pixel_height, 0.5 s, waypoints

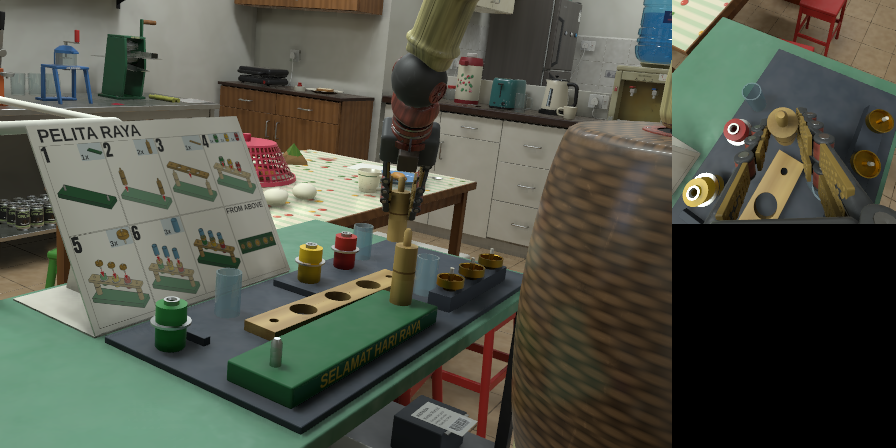R 137 262 1213, 4 80 60, 100 1 -8, 32. Camera 410, 2 25 97, 100 -9 0

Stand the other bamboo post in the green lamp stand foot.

R368207174500468499491
